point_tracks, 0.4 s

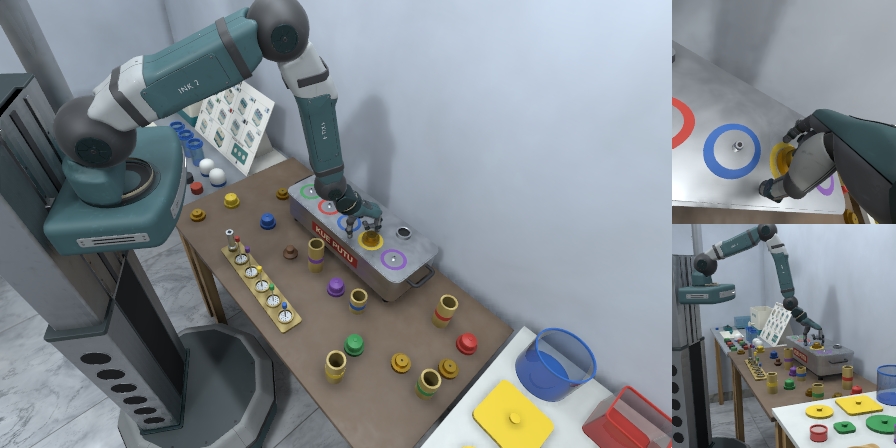R 77 21 1043, -6 70 71, 95 -18 26, 44, tips 15 8 125, 16 91 125, 6 43 74. Camera 900, 6 -69 -72
0: (367.7, 198.9, 0.957)
1: (351.7, 232.8, 1.034)
2: (372.7, 228.5, 1.051)
3: (0.015, 0.008, 0.125)
4: (0.016, 0.091, 0.125)
5: (0.006, 0.043, 0.074)

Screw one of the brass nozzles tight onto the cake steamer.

0: (376.8, 204.1, 0.944)
1: (360.2, 237.5, 1.023)
2: (380.8, 234.0, 1.037)
4: (0.015, 0.085, 0.125)
